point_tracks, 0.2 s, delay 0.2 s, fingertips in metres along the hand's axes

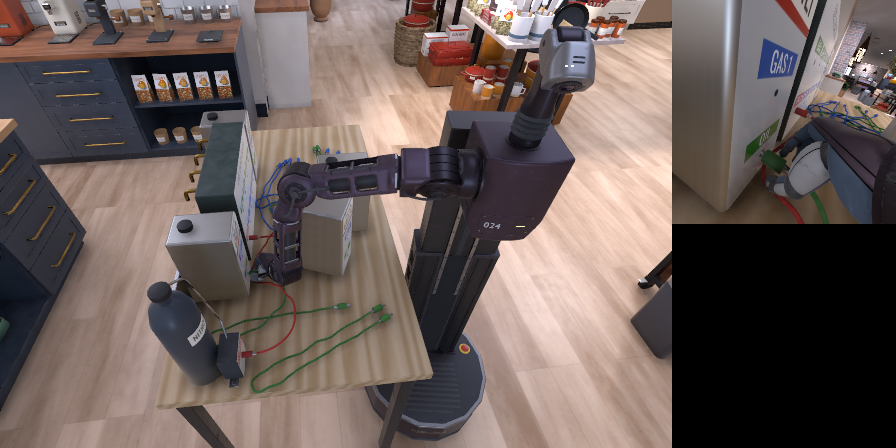R -246 153 1140, -48 59 66, -22 -80 55, 16, tips 13 19 105, 13 59 105, 5 37 62, -8 34 53, -19 33 48. Base. Camera 1830, 0 -70 -71
0: (270.2, 251.5, 1.061)
1: (256.9, 277.2, 1.130)
2: (255.7, 266.9, 1.150)
3 thumb: (0.013, 0.019, 0.105)
4 index: (0.013, 0.059, 0.105)
5 middle: (0.005, 0.037, 0.062)
6 ring: (-0.008, 0.034, 0.053)
7 little: (-0.019, 0.033, 0.048)
base: (0.000, 0.000, 0.000)

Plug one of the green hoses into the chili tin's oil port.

0: (276.6, 253.0, 1.058)
1: (261.1, 276.8, 1.128)
2: (261.1, 266.4, 1.149)
3 thumb: (0.013, 0.019, 0.104)
6 ring: (-0.008, 0.034, 0.055)
7 little: (-0.018, 0.033, 0.049)
